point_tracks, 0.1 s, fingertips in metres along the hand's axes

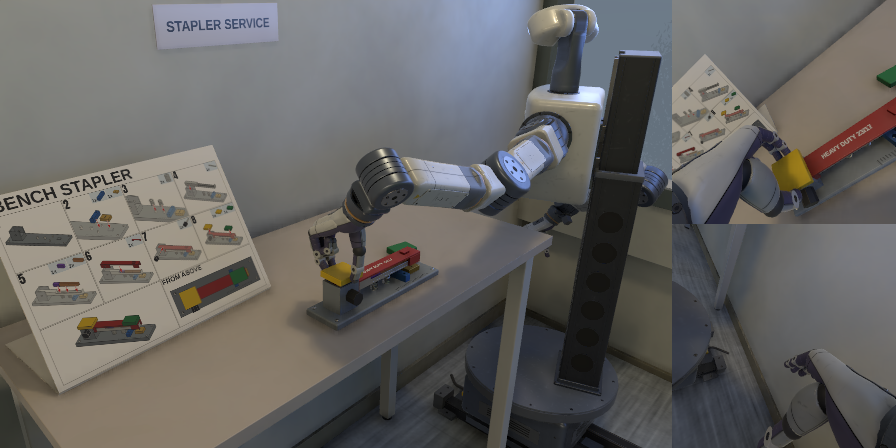R 710 106 2055, 0 93 38, -98 -7 16, 96, tips 15 -12 123, 21 106 124, 4 106 125, -13 107 122, -28 104 102. L 8 78 991, 0 92 39, 71 28 -65, 47, tips 15 -15 124, 24 -77 126, 7 -77 125, -10 -43 56, -22 -42 51. Base. Camera 1339, 0 -93 -38
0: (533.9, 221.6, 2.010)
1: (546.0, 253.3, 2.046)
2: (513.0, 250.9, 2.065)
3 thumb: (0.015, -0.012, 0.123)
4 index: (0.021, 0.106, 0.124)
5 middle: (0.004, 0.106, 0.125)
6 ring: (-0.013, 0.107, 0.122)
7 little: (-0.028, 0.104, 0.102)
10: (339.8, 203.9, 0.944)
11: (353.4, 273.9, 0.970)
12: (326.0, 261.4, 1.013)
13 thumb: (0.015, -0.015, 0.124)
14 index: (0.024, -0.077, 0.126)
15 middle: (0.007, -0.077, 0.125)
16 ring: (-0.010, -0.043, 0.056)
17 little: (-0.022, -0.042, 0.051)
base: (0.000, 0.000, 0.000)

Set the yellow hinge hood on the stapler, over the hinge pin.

10: (339.2, 204.5, 0.945)
11: (349.6, 273.0, 0.975)
12: (328.4, 263.3, 1.009)
13 thumb: (0.016, -0.030, 0.122)
14 index: (0.023, -0.068, 0.125)
15 middle: (0.006, -0.070, 0.123)
16 ring: (-0.010, -0.044, 0.056)
